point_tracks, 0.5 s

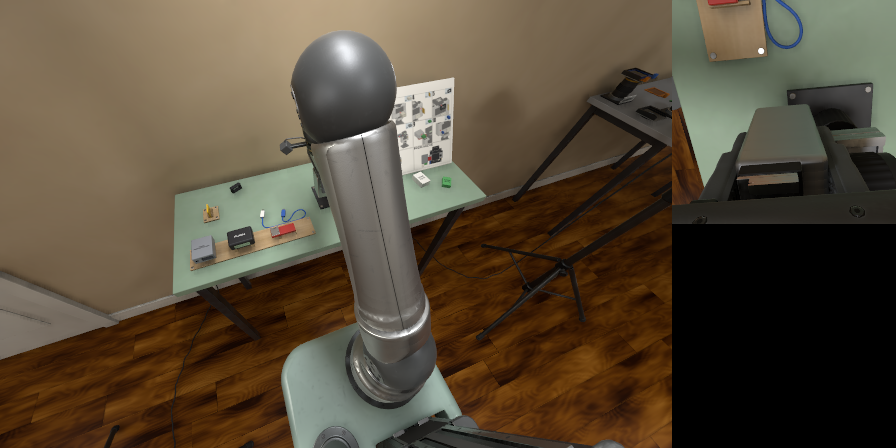R -42 -126 755, 0 59 81, -34 -76 56, 48. Base. Camera 665, 0 -59 -81
0: (318.7, 148.6, 0.659)
1: (324.5, 189.2, 0.737)
2: (317.6, 174.2, 0.774)
base: (0.000, 0.000, 0.000)

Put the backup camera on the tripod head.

0: (316.9, 145.2, 0.664)
1: (322.7, 184.4, 0.746)
2: (316.9, 171.9, 0.777)
